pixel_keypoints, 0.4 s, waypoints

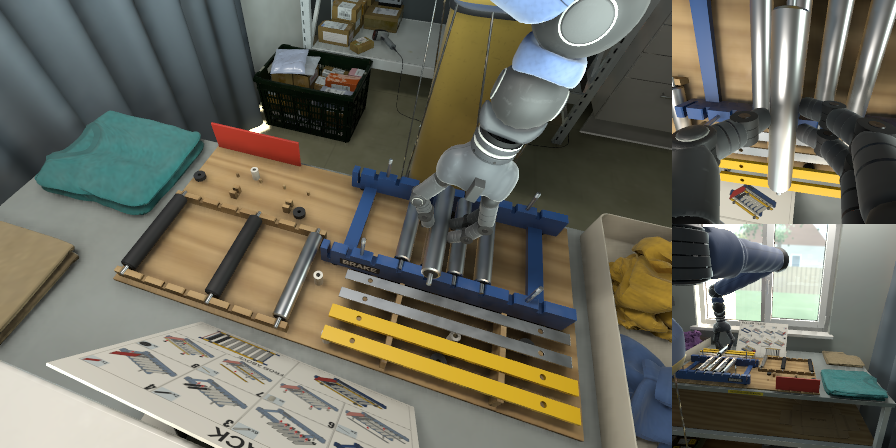R 189 -1 606, -12 56 82, 94 33 -9, 25, tips 0 -24 176, 15 23 178, -15 23 178. Base. Camera 653, 0 -59 -81

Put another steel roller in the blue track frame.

R733449536669498526683509536t500517494i500487496m500487496 B500500500
